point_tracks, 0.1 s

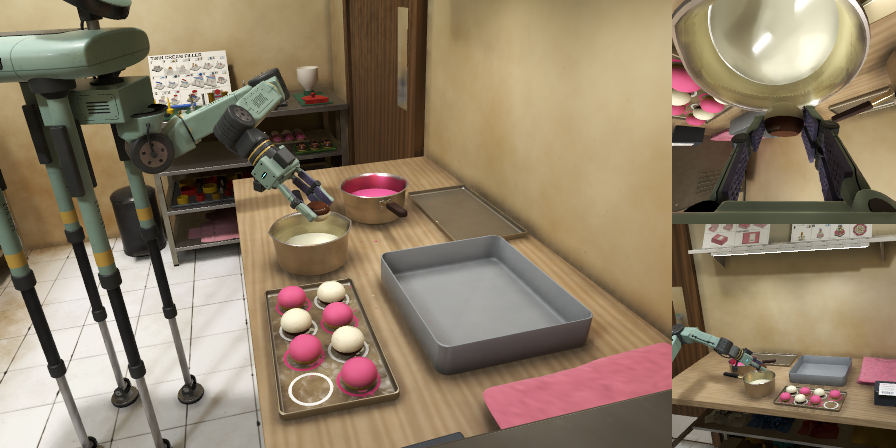R -43 -36 1057, 71 70 -1, 48 -47 74, 47. Base. Camera 556, -5 -90 -43
0: (274.8, 166.6, 1.058)
1: (306.6, 213.3, 1.032)
2: (322.4, 199.3, 1.081)
base: (0.000, 0.000, 0.000)

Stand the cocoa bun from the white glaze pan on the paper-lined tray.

0: (277.0, 164.9, 1.061)
1: (304.2, 214.7, 1.040)
2: (324.8, 197.8, 1.074)
